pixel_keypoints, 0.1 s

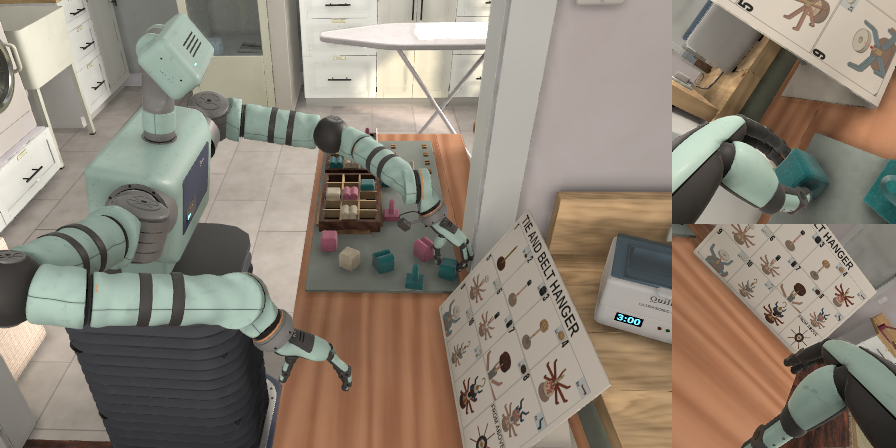R -35 246 885, 2 82 57, 100 3 -8, 81, tips 13 -10 103, 18 89 104, 3 90 105. L 261 91 1273, 2 82 57, -91 -22 34, 33, tips 12 -15 104, 18 -61 105, 4 -61 105. Base. Camera 849, -3 -82 -57

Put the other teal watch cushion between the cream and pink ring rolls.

R474648500446727500509731500 L619488496603549495623557497t500496500i500501500m500501500 B500500500
